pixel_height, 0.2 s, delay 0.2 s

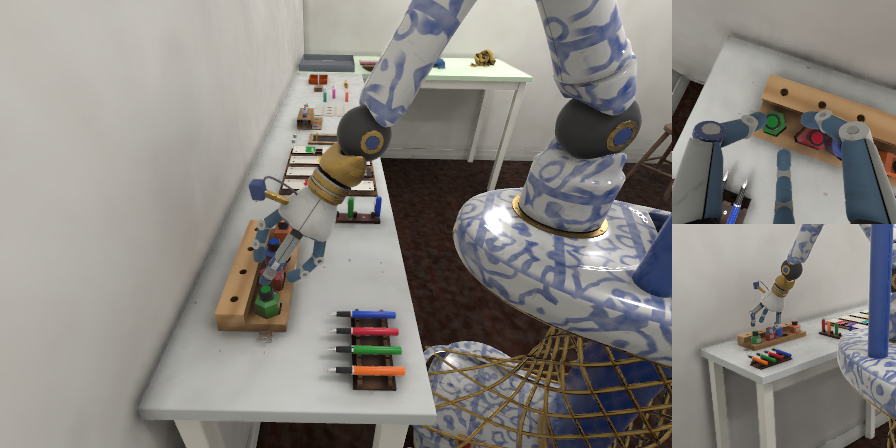R -94 382 434, -54 83 -17, 11 27 96, 51, tips 0 -31 146, 27 15 147, -33 19 147. Base. Camera 471, 1 56 83, 100 -2 0

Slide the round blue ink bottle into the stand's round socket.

R273246102499532500496t500500500i500500500m506497500 B500500500
